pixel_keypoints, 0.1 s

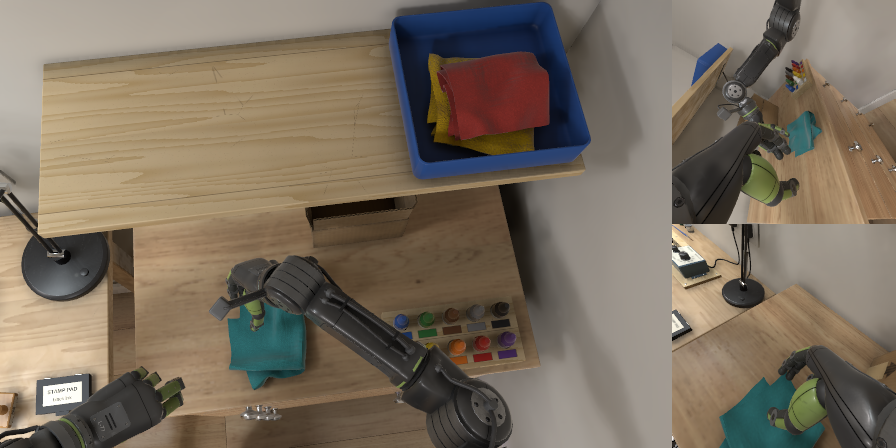R -151 145 993, -17 67 72, -48 -70 53, 49, tips 15 15 124, 24 79 125, 6 79 125, -10 40 66, -21 39 60. L -262 254 850, 1 2 100, -90 43 0, 35, tips 15 -22 125, 24 -72 125, 6 -72 125, -10 -40 66, -21 -39 59. Base. Camera 1044, 1 -32 -95

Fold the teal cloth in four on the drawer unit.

R415563517418653513403603516t500500500i500500500m500500500r500500499l501501499 L285803497300773498331751498t500499499i500501501r500500500l500500500 B500500500
